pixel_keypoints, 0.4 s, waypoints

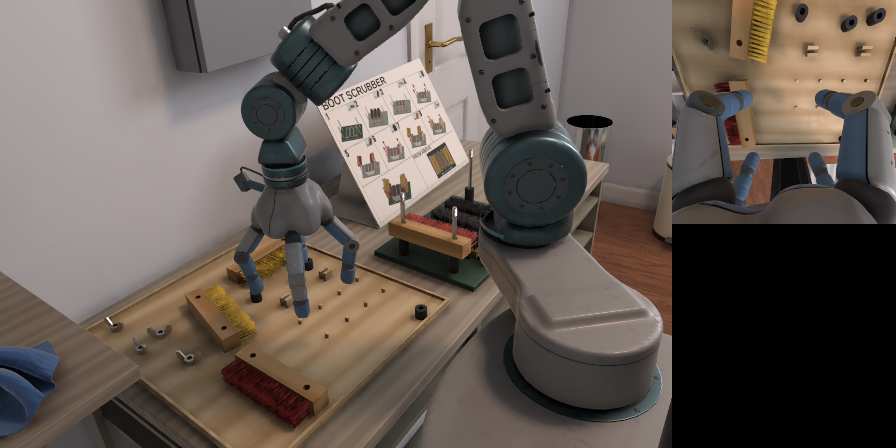R -51 80 812, 9 87 49, 99 -11 1, 113, tips 0 -65 157, 66 0 158, 0 66 158, -66 0 157. Base. Camera 584, -8 -88 -47

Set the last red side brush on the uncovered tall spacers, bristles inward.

R424530435391648438483633440t500499500i500500500m500500500r500500500
